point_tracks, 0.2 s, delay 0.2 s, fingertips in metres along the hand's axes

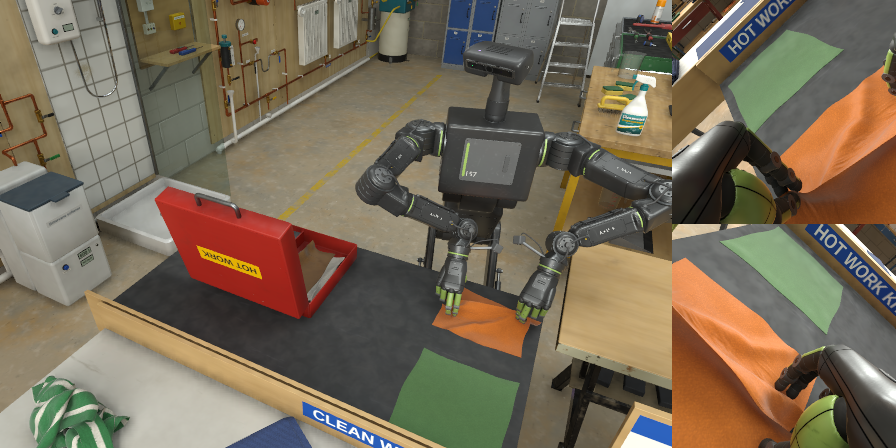R 346 236 1410, 2 83 55, -37 52 -77, 48, tips 15 15 125, 24 78 126, 6 78 126, -10 41 66, -22 39 59. L 505 250 1304, -4 82 57, 61 -43 66, 0, tips 15 -36 123, 23 -49 125, 6 -51 123, -10 -43 56, -22 -42 51. Base. Camera 996, 1 -83 -56
0: (458.0, 271.6, 1.344)
1: (454.9, 296.0, 1.436)
2: (450.8, 311.0, 1.384)
3 thumb: (0.015, 0.015, 0.125)
4 index: (0.024, 0.078, 0.126)
5 middle: (0.006, 0.078, 0.126)
6 ring: (-0.010, 0.041, 0.066)
7 little: (-0.022, 0.039, 0.059)
10: (533.5, 282.3, 1.236)
11: (522.4, 313.3, 1.311)
12: (519.8, 317.4, 1.298)
13 thumb: (0.015, -0.036, 0.123)
14 index: (0.023, -0.049, 0.125)
15 middle: (0.006, -0.051, 0.123)
16 ring: (-0.010, -0.043, 0.056)
17 little: (-0.022, -0.042, 0.051)
base: (0.000, 0.000, 0.000)

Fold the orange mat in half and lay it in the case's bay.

0: (457.8, 271.9, 1.344)
1: (454.4, 297.7, 1.432)
2: (451.0, 310.0, 1.389)
3 thumb: (0.015, 0.020, 0.125)
4 index: (0.024, 0.070, 0.126)
5 middle: (0.006, 0.071, 0.126)
7 little: (-0.021, 0.039, 0.059)
10: (533.5, 282.2, 1.235)
11: (522.4, 313.2, 1.311)
12: (519.8, 317.3, 1.298)
13 thumb: (0.017, -0.052, 0.118)
14 index: (0.020, -0.038, 0.121)
15 middle: (0.006, -0.047, 0.121)
16 ring: (-0.011, -0.043, 0.056)
17 little: (-0.022, -0.041, 0.051)
